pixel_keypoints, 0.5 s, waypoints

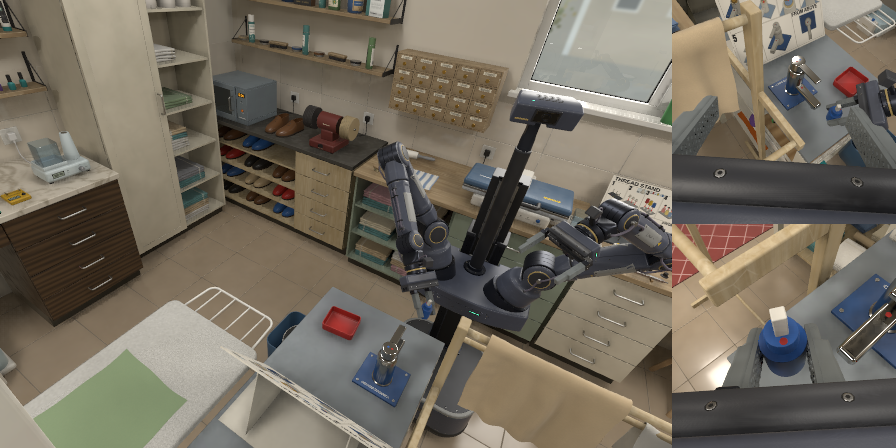R 281 276 1132, 18 95 -24, -93 9 -36, 34. L 516 99 918, -84 54 3, -34 -57 75, 110. Base. Camera 993, 9 -81 -58

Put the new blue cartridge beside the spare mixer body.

R577610552582665534575664551 L743519500684533500722583500 B500500500
